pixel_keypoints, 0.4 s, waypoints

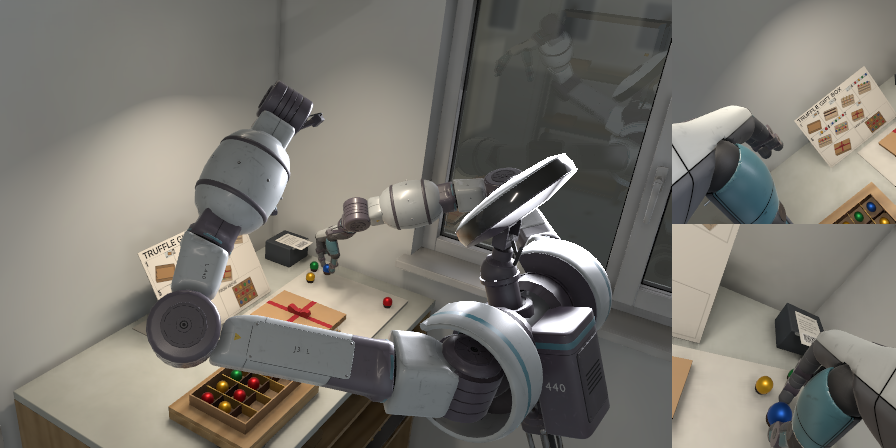R -28 134 2114, -3 90 42, -56 -37 74, 13, tips 21 34 153, 23 80 155, 8 54 84. L -188 -57 1367, -7 91 42, 77 32 -55, 119, tips 21 14 152, 30 -130 154, 6 -130 154. Base. Camera 1971, 7 -90 -42

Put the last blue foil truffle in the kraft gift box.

R478535432479589435476585431t501507499i501494499m500500500 L412379500 B500500500
